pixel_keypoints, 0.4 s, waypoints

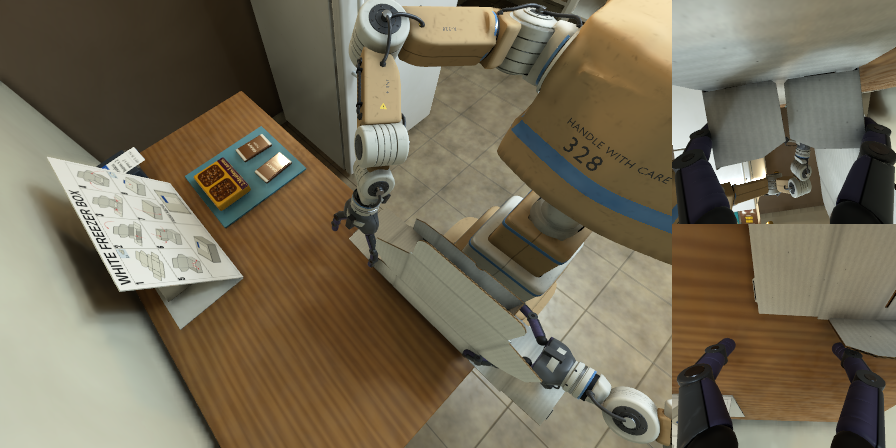R 42 50 753, -12 59 80, 66 65 -39, 115, tips 0 -66 146, 0 66 146. L 332 214 652, -61 -39 69, -75 56 -35, 126, tips 0 88 137, 0 -82 140. Base. Camera 1574, -8 -45 -89

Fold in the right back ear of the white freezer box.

R544479500514498500553552501t500500500i500500500 L713705502632682501671613502t500493504i500508504
